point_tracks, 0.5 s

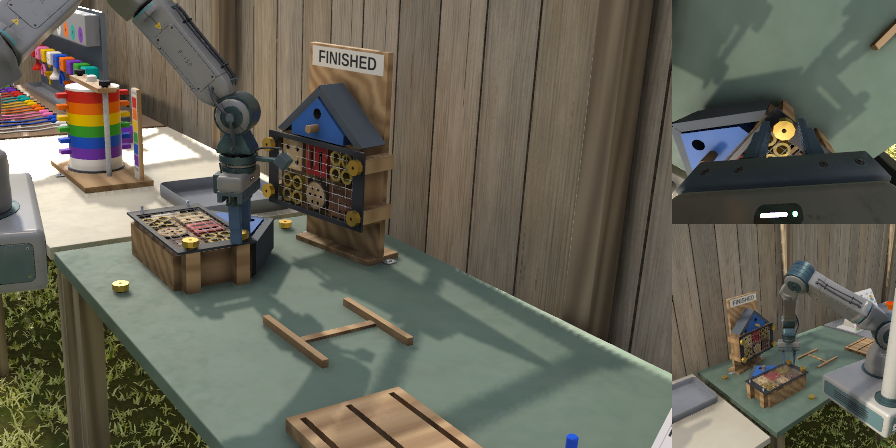R -176 17 1594, -1 95 31, -21 30 -93, 39. Base. Camera 597, 3 -95 -30
0: (237.9, 169.2, 1.557)
1: (244.3, 227.4, 1.621)
2: (234.3, 237.3, 1.567)
base: (0.000, 0.000, 0.000)

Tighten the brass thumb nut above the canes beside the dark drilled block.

0: (238.4, 169.5, 1.556)
1: (227.5, 229.3, 1.609)
2: (251.3, 235.9, 1.577)
